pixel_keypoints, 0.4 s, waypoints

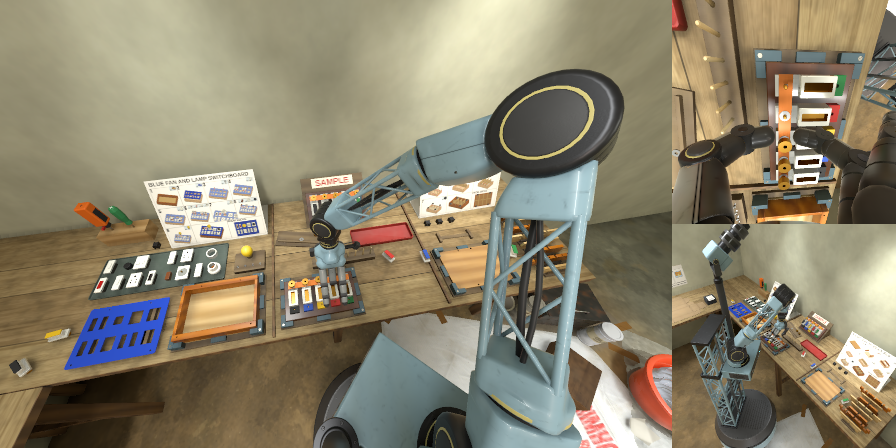R -19 178 832, 1 68 74, 15 73 -67, 22, tips 0 -23 158, 30 124 157, 0 21 160, -30 121 160. Base. Head 35 52. Camera 863, 0 -61 -79

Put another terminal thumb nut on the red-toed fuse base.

R491511557494532555490548552t500500500i500500500m500500500r500503497 B500500500 E499500
